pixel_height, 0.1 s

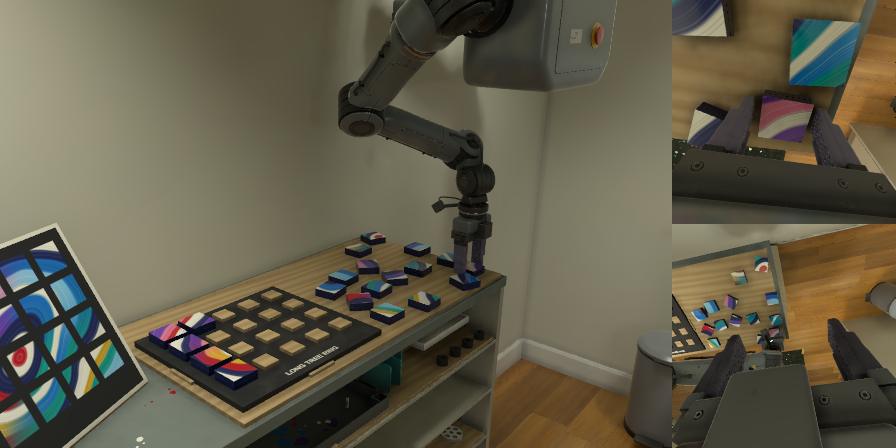R 187 68 1643, 0 100 0, 66 0 75, 94. L 321 548 1396, 0 100 0, 69 0 72, 64. Base. Camera 577, 0 31 95, 100 -1 0

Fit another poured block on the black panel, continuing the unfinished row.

L468264029500500500476 B500500500
